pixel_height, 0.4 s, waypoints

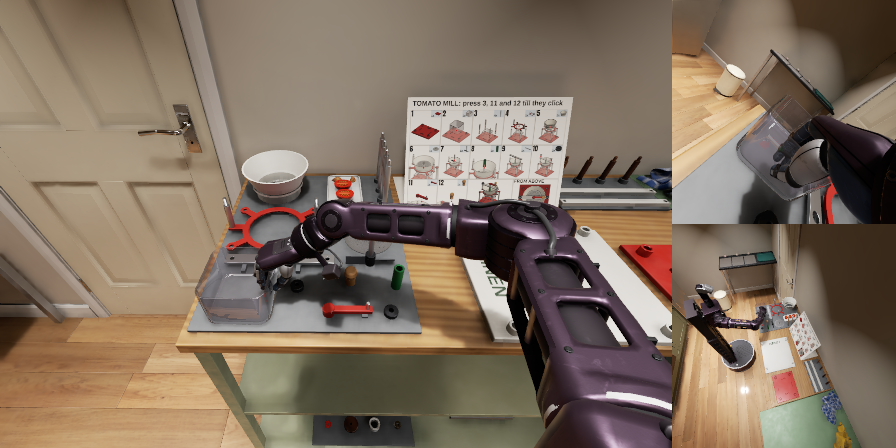R -125 475 364, -21 98 -1, -98 -21 -5, 2, tips 13 31 105, 18 47 106, 3 44 106, -11 43 103, -24 45 92. Base. Head -14 41. Camera 531, 0 66 75, 100 0 0

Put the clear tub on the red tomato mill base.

R270281065500500500498t507542470i498475486m501486491r501492496l500496500 B500500500
